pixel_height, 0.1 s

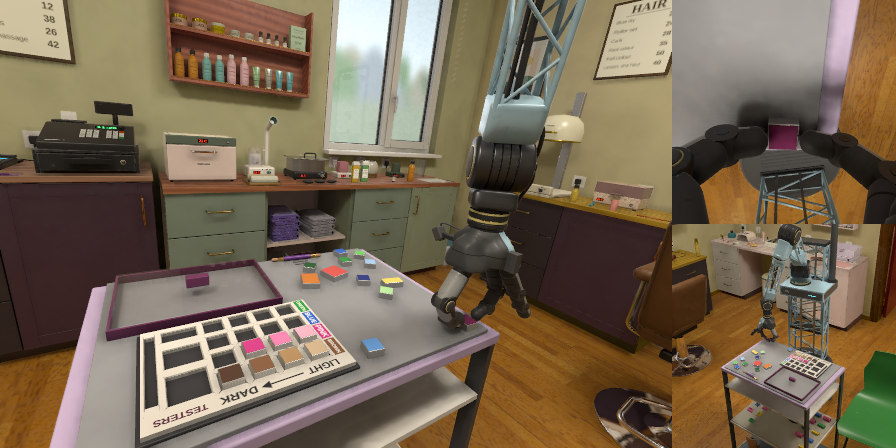R 260 308 496, 2 100 0, 88 -2 47, 27, tips 0 -26 158, 30 124 157, 0 24 160, -30 118 163. Base. Camera 329, 2 28 96, 100 -8 0

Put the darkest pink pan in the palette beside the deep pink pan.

R466319022500500500499t500500500i500500500m500499500r500505495 B500500500
